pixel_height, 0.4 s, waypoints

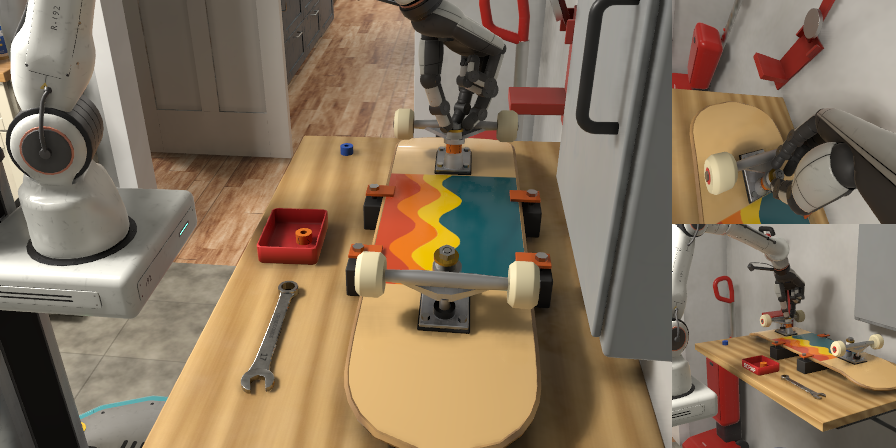R 172 432 1080, 0 98 -17, 86 9 51, 12, tips 20 50 176, 34 82 177, 8 84 178, -14 61 80, -31 60 72. Base. Camera 573, -2 50 87, 100 4 0

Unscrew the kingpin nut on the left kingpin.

R453118141498539491503t500499500i499501500m500501500r500500500l501499501 B500500500
